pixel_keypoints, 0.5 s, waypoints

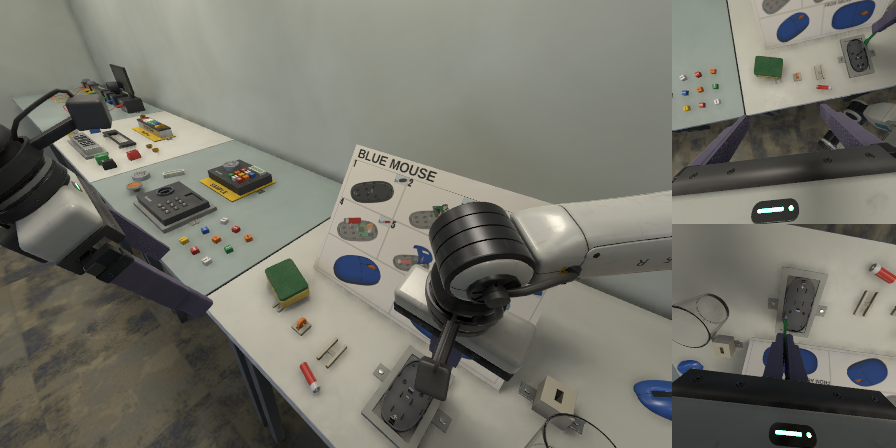R 154 194 409, 17 67 73, -75 -39 54, 5. L -212 67 377, 30 56 78, 71 42 -57, 128. Base. Camera 1330, 0 -81 -59

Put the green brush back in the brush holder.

R641653427632713445618699441 L252499501 B500500500
